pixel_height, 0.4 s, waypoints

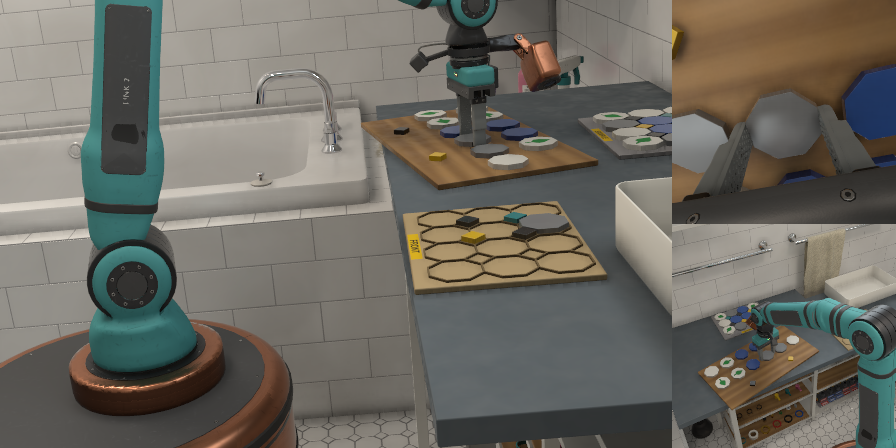R 198 390 1576, 0 100 0, -21 0 98, 57. Camera 415, -3 32 95, 100 9 0

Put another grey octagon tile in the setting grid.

R468126054500502500490
